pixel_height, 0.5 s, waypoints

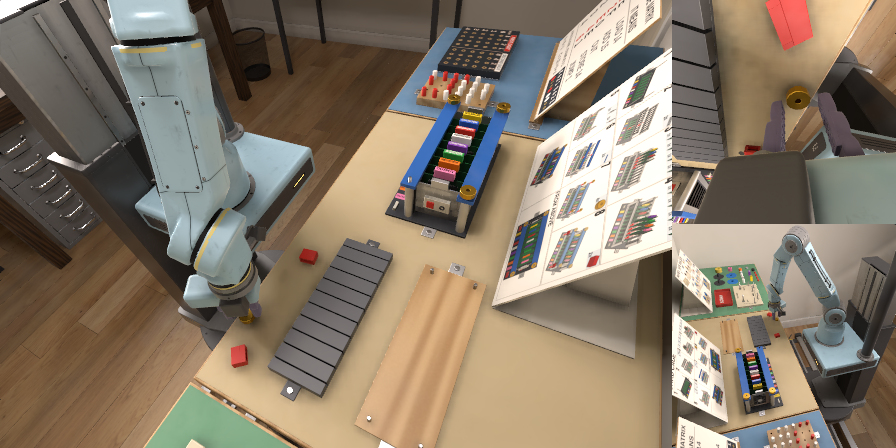R -198 538 289, 0 100 0, -100 0 -3, 34. Base. Camera 567, -9 76 65, 99 11 0

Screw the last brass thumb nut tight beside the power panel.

R253312015500500502500 B500500500
